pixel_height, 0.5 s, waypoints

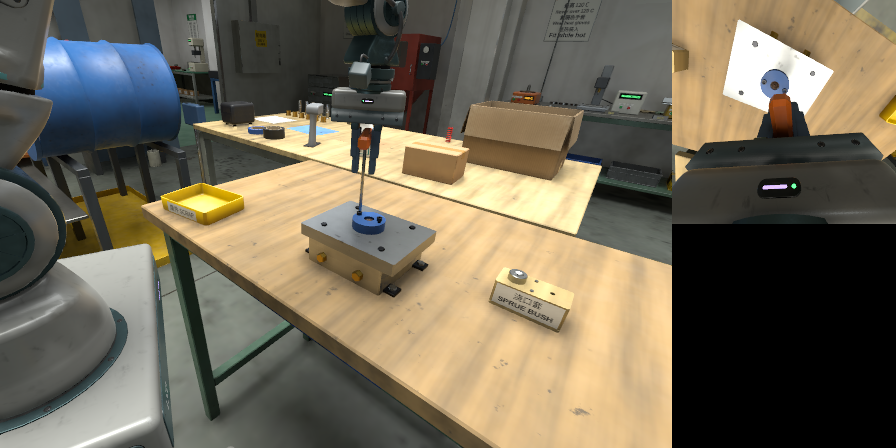R 54 162 539, 0 100 0, -98 0 18, 17. Base. Camera 342, 2 46 89, 100 -4 0

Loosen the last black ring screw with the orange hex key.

R362169172500438500483 B500500500
